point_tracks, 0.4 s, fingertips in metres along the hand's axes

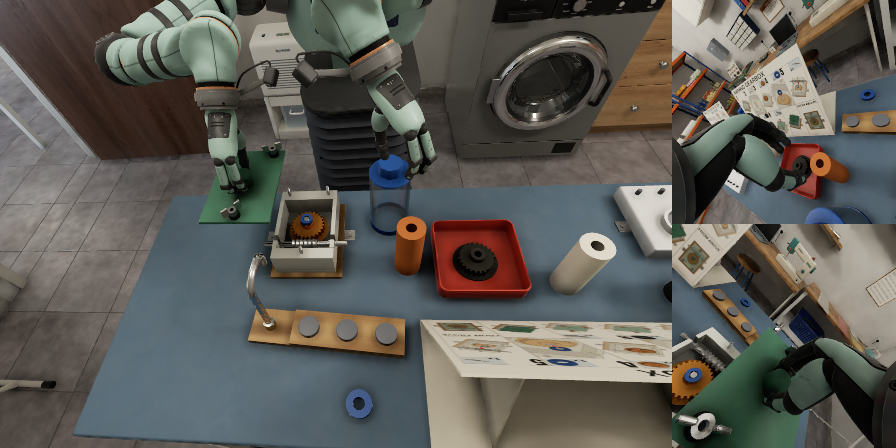R -157 -75 591, 10 60 80, -8 80 -59, 25, tips 13 17 104, 19 55 106, 4 54 105. L 86 -86 490, 10 59 80, -67 -56 50, 37, tips 12 -15 105, 18 -64 105, 3 -64 105. Base. Camera 601, -10 -59 -80
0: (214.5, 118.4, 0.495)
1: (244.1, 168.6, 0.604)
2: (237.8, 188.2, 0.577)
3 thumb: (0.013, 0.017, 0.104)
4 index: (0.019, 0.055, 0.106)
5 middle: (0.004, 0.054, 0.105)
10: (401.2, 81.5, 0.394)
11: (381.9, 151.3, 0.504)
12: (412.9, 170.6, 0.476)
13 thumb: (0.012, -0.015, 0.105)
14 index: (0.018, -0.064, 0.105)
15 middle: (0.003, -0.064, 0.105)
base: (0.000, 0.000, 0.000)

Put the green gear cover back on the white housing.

0: (261.4, 116.2, 0.490)
1: (282.5, 170.7, 0.594)
2: (279.3, 183.8, 0.576)
3 thumb: (0.015, 0.033, 0.100)
4 index: (0.018, 0.043, 0.102)
5 middle: (0.004, 0.049, 0.103)
10: (401.4, 81.0, 0.394)
11: (381.9, 150.9, 0.504)
12: (413.0, 170.2, 0.476)
13 thumb: (0.013, -0.014, 0.105)
15 middle: (0.003, -0.065, 0.105)
